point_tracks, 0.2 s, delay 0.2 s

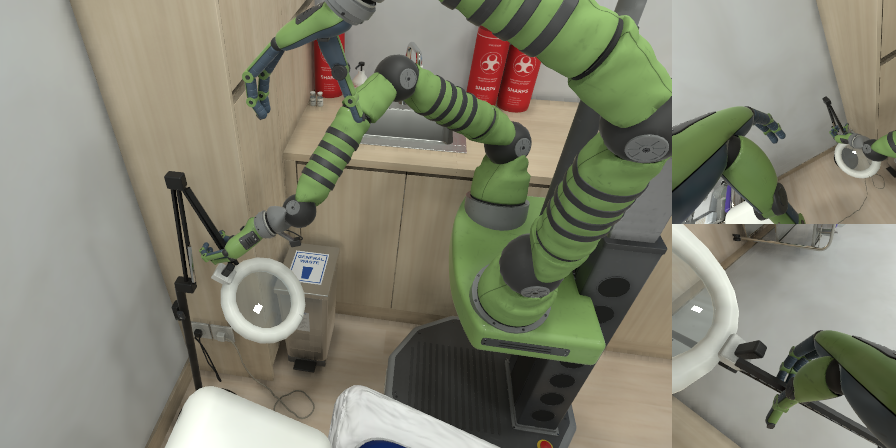R -297 42 1173, -73 -5 68, -53 67 -51, 37, tips 15 14 146, 23 65 144, 6 66 144. L -36 -160 668, 0 77 64, 98 11 -13, 118, tips 15 27 141, 23 -110 144, 6 -110 144. Camera 1721, 0 -77 -64
0: (244.2, 244.0, 1.091)
1: (222.8, 232.2, 1.187)
2: (207.7, 248.0, 1.158)
3: (0.015, 0.014, 0.146)
4: (0.023, 0.065, 0.144)
5: (0.006, 0.066, 0.144)
10: (306.3, 21.8, 0.591)
11: (358.1, 113.9, 0.659)
12: (262.7, 106.2, 0.678)
13: (0.015, 0.027, 0.141)
14: (0.023, -0.110, 0.144)
15: (0.006, -0.110, 0.144)

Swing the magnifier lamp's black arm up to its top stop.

0: (240.8, 244.3, 1.098)
1: (218.7, 233.6, 1.192)
2: (205.7, 247.3, 1.167)
3: (0.014, 0.014, 0.146)
4: (0.023, 0.057, 0.144)
5: (0.006, 0.057, 0.144)
10: (305.6, 22.2, 0.591)
11: (357.4, 114.3, 0.659)
12: (262.0, 106.6, 0.677)
